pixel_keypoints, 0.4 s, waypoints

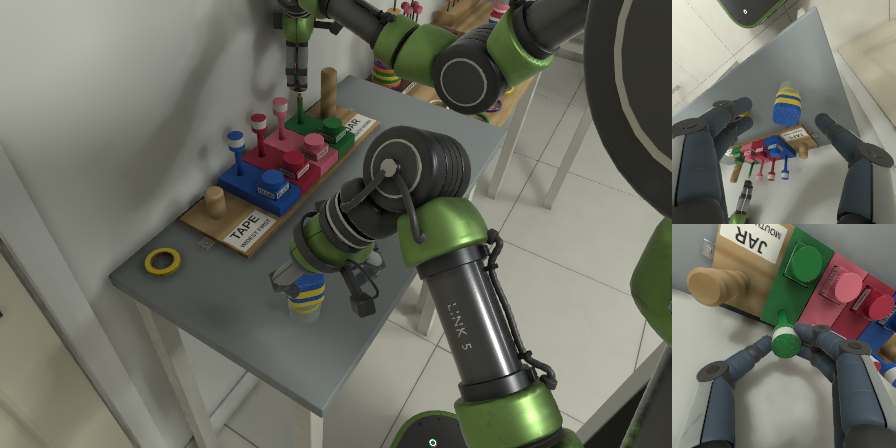R -75 -294 1027, -4 72 69, -3 69 -72, 19, tips 0 -19 144, 12 19 146, -12 17 146. L -13 69 633, -8 43 90, -94 27 -21, 67, tips 0 43 145, 12 -42 146, -12 -41 147. Base. Camera 689, 3 -69 -72

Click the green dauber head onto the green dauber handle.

R462210515463291509462300520t500518493i500482493m500484494 L496523500453598499522565501t500500500m500500500 B500500500
